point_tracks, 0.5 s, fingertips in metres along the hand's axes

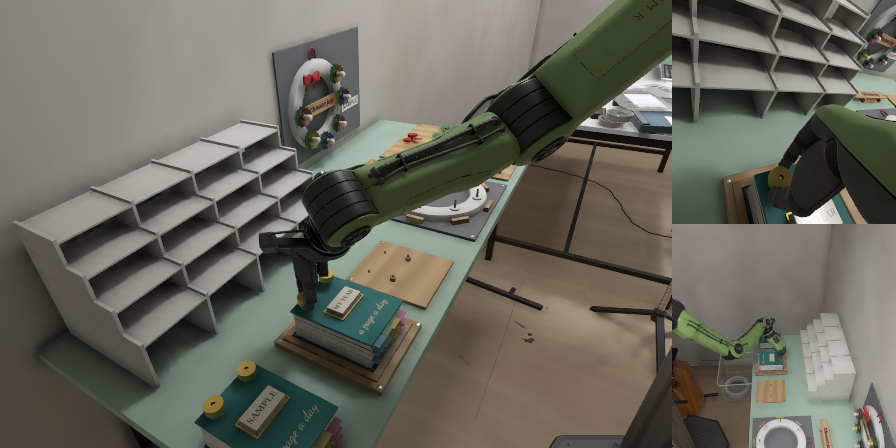R -46 110 656, -4 89 46, -27 -45 85, 9, tips 14 29 124, 16 63 125, 6 43 65, -10 41 57. Base. Camera 518, -5 -85 -53
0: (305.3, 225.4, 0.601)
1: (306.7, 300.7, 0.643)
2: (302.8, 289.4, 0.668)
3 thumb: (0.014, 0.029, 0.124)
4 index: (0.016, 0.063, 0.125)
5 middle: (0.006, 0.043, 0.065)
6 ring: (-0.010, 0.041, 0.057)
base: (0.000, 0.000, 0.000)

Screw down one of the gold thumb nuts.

0: (308.4, 226.8, 0.596)
1: (302.7, 298.7, 0.647)
2: (307.2, 290.9, 0.664)
3 thumb: (0.017, 0.041, 0.121)
4 index: (0.017, 0.053, 0.121)
5 middle: (0.006, 0.044, 0.063)
6 ring: (-0.010, 0.042, 0.056)
